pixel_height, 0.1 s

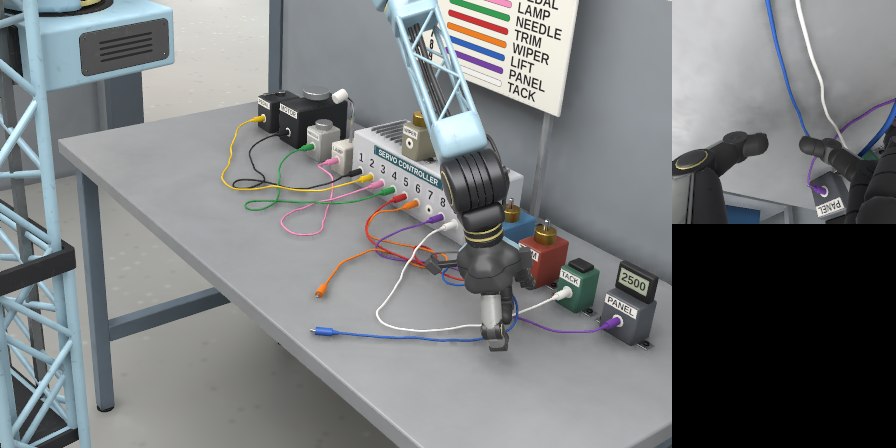R 311 829 1280, 29 96 1, 27 -9 96, 36, tips 0 -31 158, 30 124 157, 0 29 160, -30 122 160. Camera 866, 2 45 89, 100 -4 0

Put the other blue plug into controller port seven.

R504326044500500500501t500500500i500500500m500499500r500504496
